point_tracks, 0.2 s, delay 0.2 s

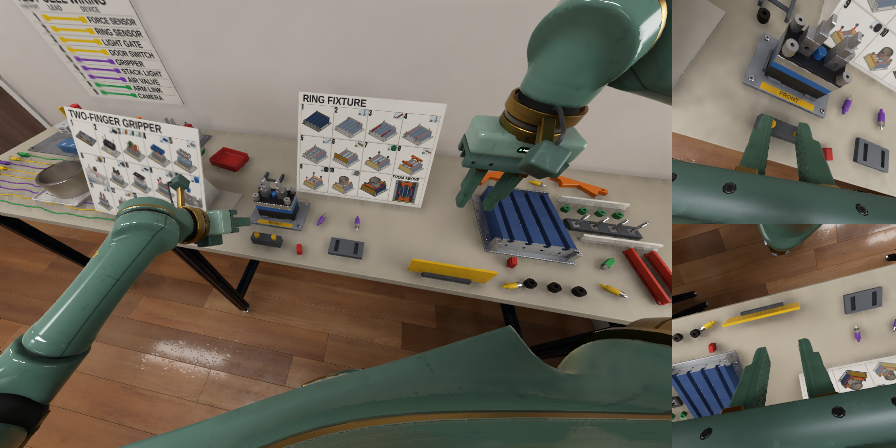R 221 -38 353, 0 60 80, -98 -15 12, 31. L -236 -4 548, 26 -4 96, 96 -10 -26, 25. Base. Camera 553, 0 -61 -80
0: (527.1, 126.9, 0.257)
1: (492.1, 201.3, 0.350)
2: (458.3, 196.8, 0.356)
10: (196.7, 223.5, 0.433)
11: (246.5, 220.6, 0.542)
12: (231.1, 222.4, 0.554)
base: (0.000, 0.000, 0.000)

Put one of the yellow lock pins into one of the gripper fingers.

0: (526.9, 126.9, 0.257)
1: (492.1, 201.3, 0.350)
2: (458.2, 196.8, 0.356)
10: (208.7, 231.3, 0.470)
11: (254.7, 225.7, 0.577)
12: (240.5, 222.3, 0.589)
